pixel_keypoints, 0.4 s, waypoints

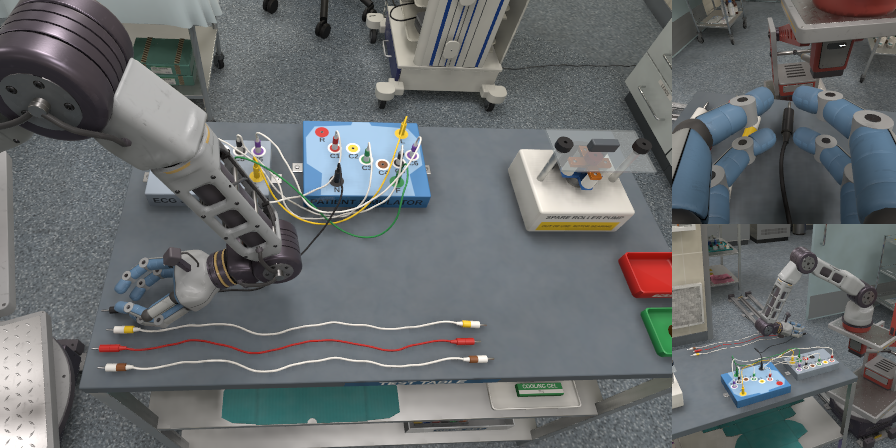R -329 122 759, -94 32 13, -21 -83 51, 13, tips 18 -15 147, 18 15 147, -18 15 146, -18 -15 146. Base. Camera 767, 8 -54 -84

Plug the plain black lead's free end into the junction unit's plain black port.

R356577499290630499290598503t500501500i500500500m500500500r500499500
